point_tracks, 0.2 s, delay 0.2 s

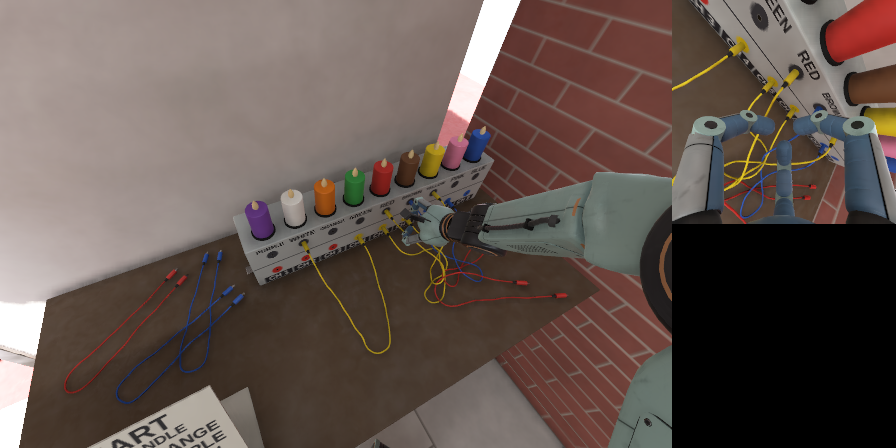R 204 -1 715, -23 -5 97, 72 -68 14, 24, tips 0 -20 133, 17 10 133, -17 10 133. Base. Head 30 51. Camera 714, 0 -63 -78
0: (441.2, 225.4, 0.598)
1: (407.5, 228.5, 0.712)
2: (418.8, 217.0, 0.718)
3: (0.000, -0.020, 0.133)
4: (0.017, 0.010, 0.133)
5: (-0.017, 0.010, 0.133)
base: (0.000, 0.000, 0.000)
head: (0.530, 0.890)

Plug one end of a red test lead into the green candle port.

0: (468.7, 242.9, 0.579)
1: (434.0, 235.2, 0.697)
2: (449.9, 228.7, 0.698)
